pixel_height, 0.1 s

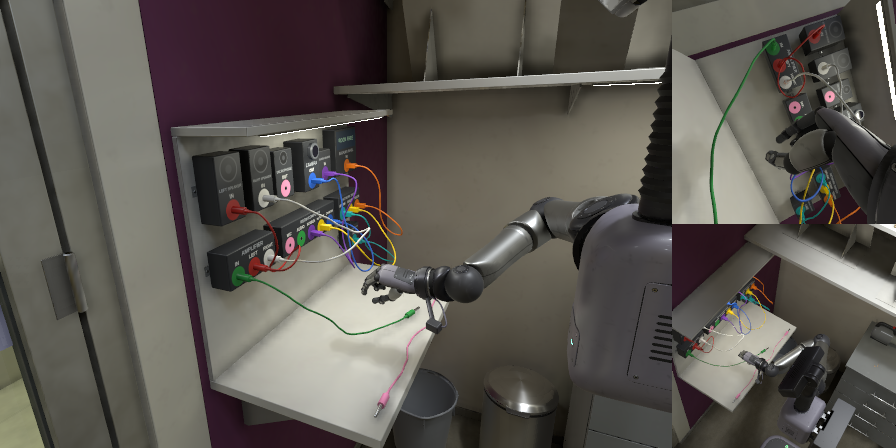R 59 403 778, -51 70 50, -75 -65 14, 7, tips 13 25 104, 13 53 106, 6 37 62, -8 34 56. Base. Camera 534, -1 30 96, 100 4 0

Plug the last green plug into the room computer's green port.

R374295117499513476499t500500500i500499499m500500500r500499499
